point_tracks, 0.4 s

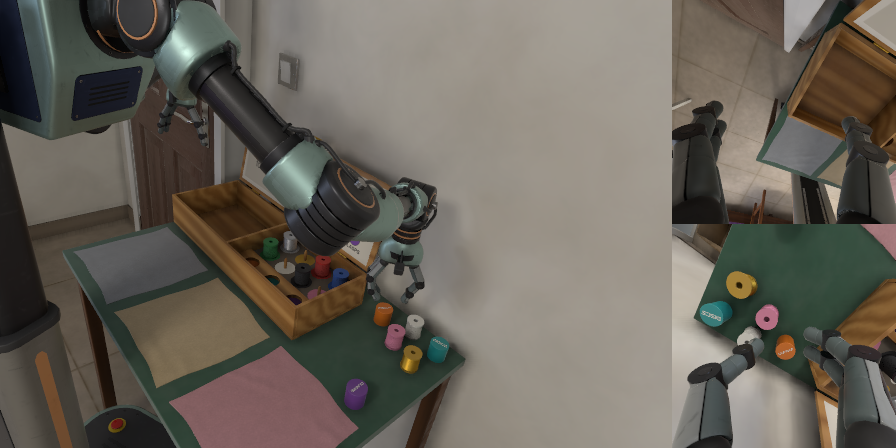R 120 153 966, -13 86 50, -98 -18 7, 44, tips 0 -31 146, 12 30 147, -12 30 147. L -445 -261 1290, -13 86 50, 90 31 -31, 126, tips 0 75 145, 12 -74 147, -12 -74 147. Base. Camera 736, 13 -86 -50
0: (401.1, 247.2, 0.906)
1: (404.6, 295.8, 0.964)
2: (375.6, 290.1, 0.968)
3: (0.000, -0.031, 0.146)
4: (0.012, 0.030, 0.147)
5: (-0.012, 0.030, 0.147)
10: (180.4, 92.0, 1.230)
11: (202.5, 139.8, 1.267)
12: (162.8, 127.2, 1.312)
13: (0.000, 0.075, 0.145)
14: (0.012, -0.074, 0.147)
15: (-0.012, -0.074, 0.147)
base: (0.000, 0.000, 0.000)

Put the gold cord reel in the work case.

0: (431.0, 272.5, 0.859)
1: (432.6, 322.4, 0.915)
2: (401.9, 315.7, 0.921)
4: (0.012, 0.030, 0.146)
10: (180.5, 92.0, 1.230)
11: (202.6, 139.8, 1.267)
12: (162.8, 127.2, 1.312)
